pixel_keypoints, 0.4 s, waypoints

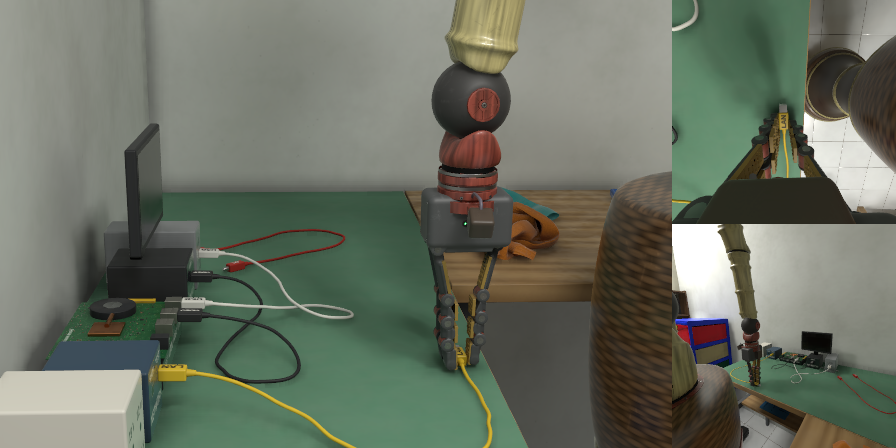R 140 137 1080, -1 97 26, 100 -2 9, 14. Base. Camera 432, 0 -97 -26

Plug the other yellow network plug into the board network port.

R607458488595616487611614489 B500500500
